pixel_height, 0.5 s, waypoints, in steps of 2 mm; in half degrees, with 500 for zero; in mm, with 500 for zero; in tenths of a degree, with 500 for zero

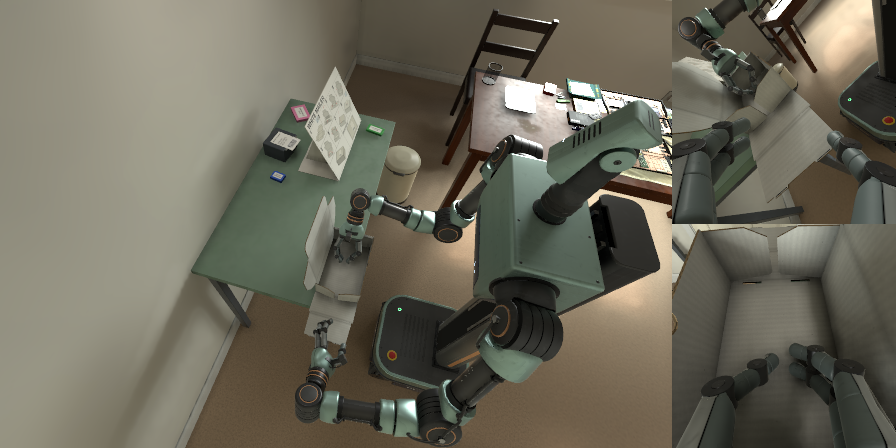R 85 1081 533, -18 78 -59, -96 -2 27, 10, tips 0 -14 146, 12 14 146, -12 13 147. L 43 1040 247, 29 47 83, 52 65 -55, 85, tips 0 57 146, 12 -44 147, -12 -45 147. Base. Camera 1906, 4 84 53, 100 -5 0

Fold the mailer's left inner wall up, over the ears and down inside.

R344259409500500498508t500500500i500499500m500516505 L339343430509519530461t500481500i500523500m500522500 B500500500
